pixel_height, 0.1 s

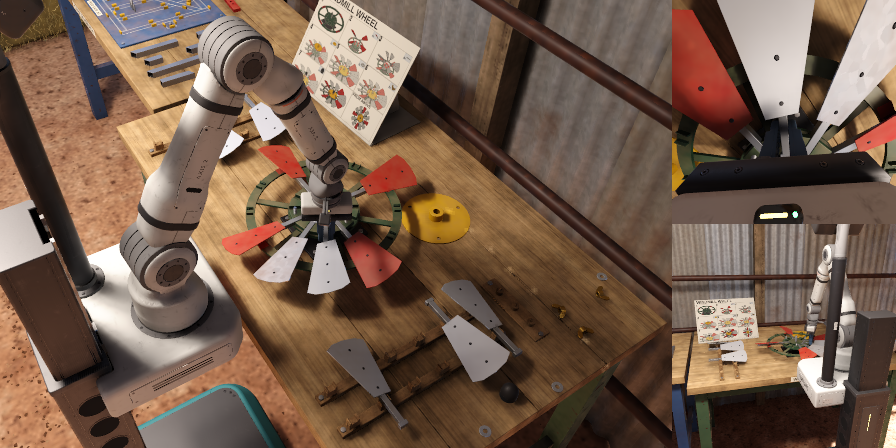R 1 1126 1017, 0 100 0, -100 0 -5, 11. Base. Camera 1202, 2 73 68, 100 -2 0

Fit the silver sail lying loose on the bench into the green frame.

R325235074500500500489 B500500500
